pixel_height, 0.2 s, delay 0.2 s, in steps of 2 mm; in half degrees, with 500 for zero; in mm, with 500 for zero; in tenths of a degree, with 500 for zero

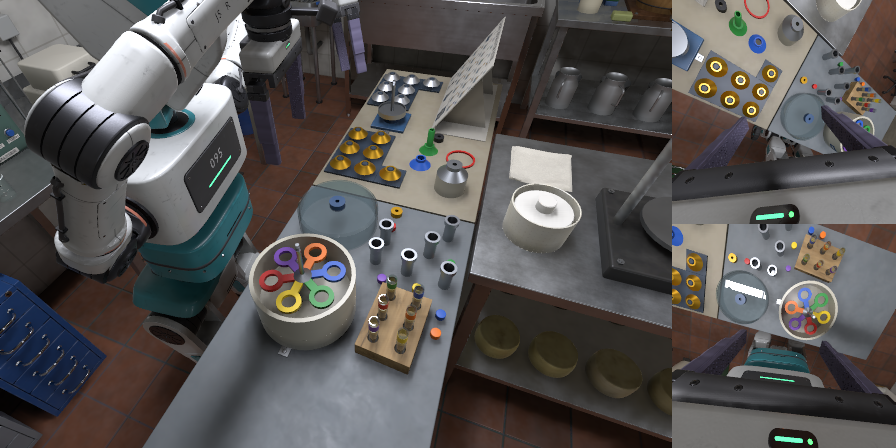R -102 373 564, 0 100 0, -24 0 -97, 128. L 25 447 971, 18 93 -32, 28 -36 -89, 128. Base. Camera 1654, -3 73 68, 100 4 0

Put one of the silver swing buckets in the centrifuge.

R286132641 L359083581484496503500 B500500500
